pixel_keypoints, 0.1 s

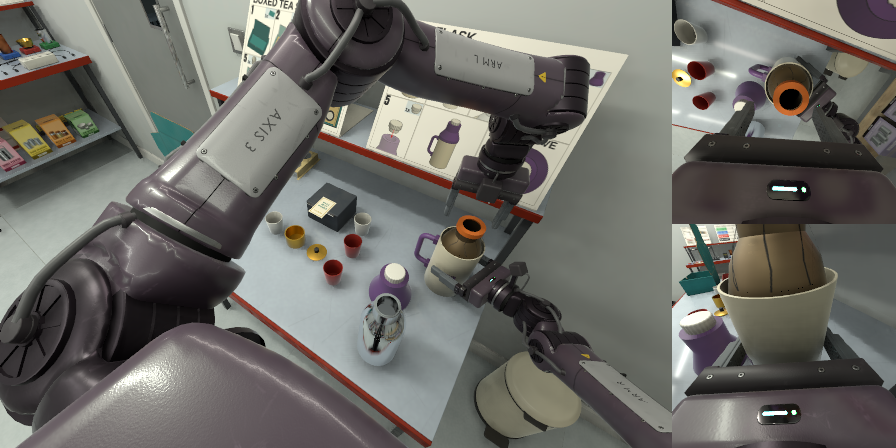R 289 92 730, -55 -47 69, 82 -43 37, 99. L 279 -18 598, 0 67 74, 92 28 -26, 84. Base. Head 41 48. Camera 698, 0 -67 -75

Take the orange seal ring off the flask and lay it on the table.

R657598502598570504628540500 L658429538662509527611483538 B500500500
